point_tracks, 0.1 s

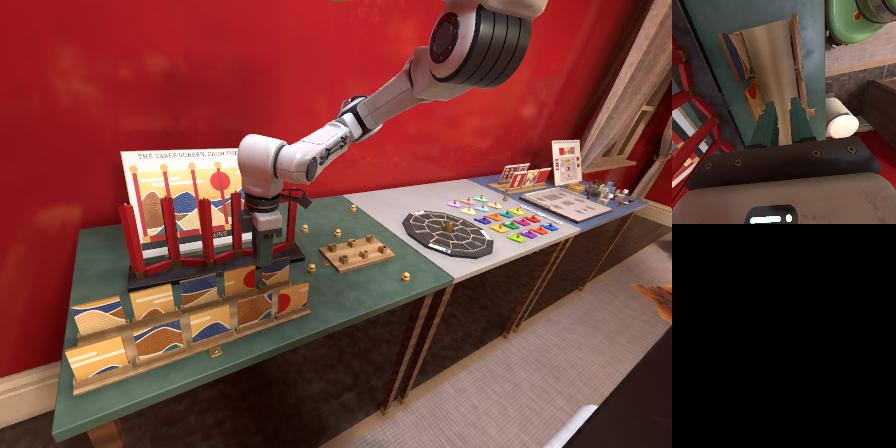R -162 71 677, -13 87 48, 51 47 -72, 21. Base. Camera 570, 13 -87 -47
0: (261.6, 206.6, 0.620)
1: (257.9, 250.6, 0.692)
2: (264.2, 260.7, 0.663)
base: (0.000, 0.000, 0.000)

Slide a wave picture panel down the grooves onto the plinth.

0: (256.3, 224.7, 0.600)
1: (252.3, 268.3, 0.671)
2: (258.8, 279.5, 0.642)
